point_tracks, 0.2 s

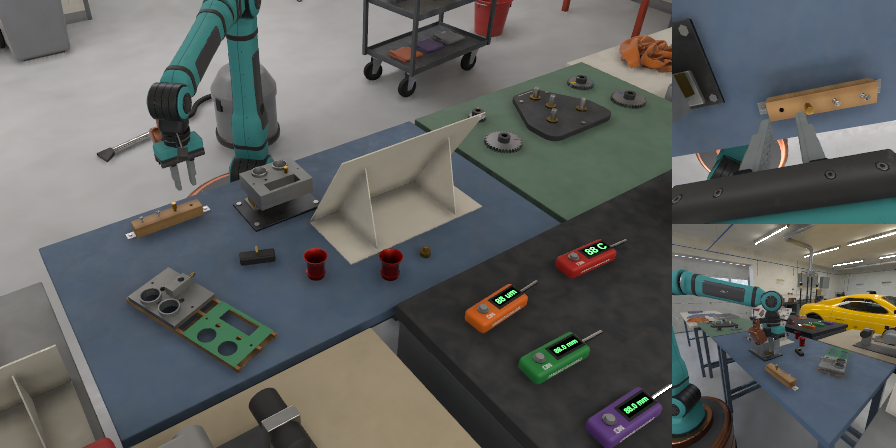R -378 -105 1610, 2 79 62, -83 36 -43, 28. Base. Camera 1030, 0 -78 -62
0: (176.2, 139.9, 1.536)
1: (193.2, 178.1, 1.620)
2: (175.6, 184.4, 1.599)
base: (0.000, 0.000, 0.000)

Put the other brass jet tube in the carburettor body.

0: (164.1, 151.4, 1.546)
1: (181.3, 188.8, 1.631)
2: (163.4, 194.9, 1.611)
